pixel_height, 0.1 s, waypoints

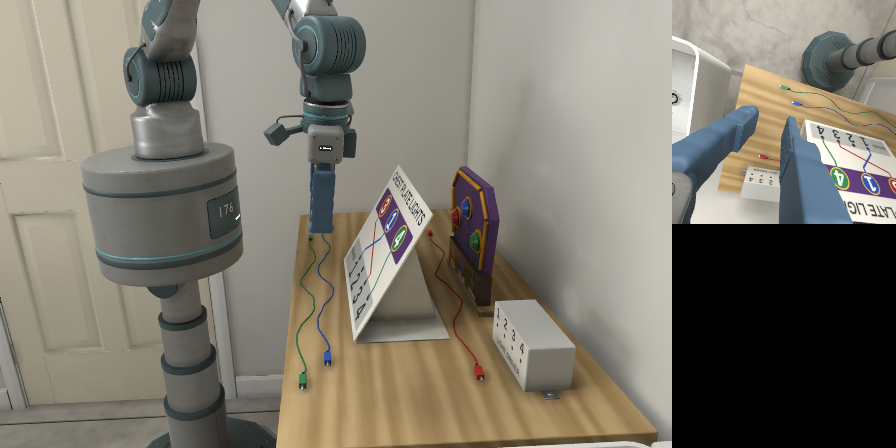R -32 245 749, -9 99 9, -5 -9 99, 33. Base. Camera 562, -1 32 95, 100 3 0

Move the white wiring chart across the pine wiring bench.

R342206316508474505501 B500500500
